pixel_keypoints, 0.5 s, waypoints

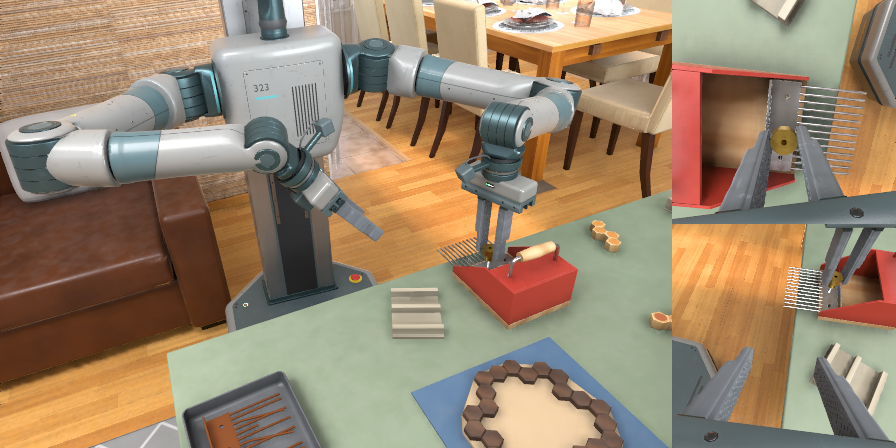R 55 -3 932, 64 47 61, 39 48 -78, 70. L 305 48 975, 7 83 55, -61 -40 68, 29. Camera 653, -7 -84 -55

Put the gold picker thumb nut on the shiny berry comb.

R487448500 L657465508643536505660550509
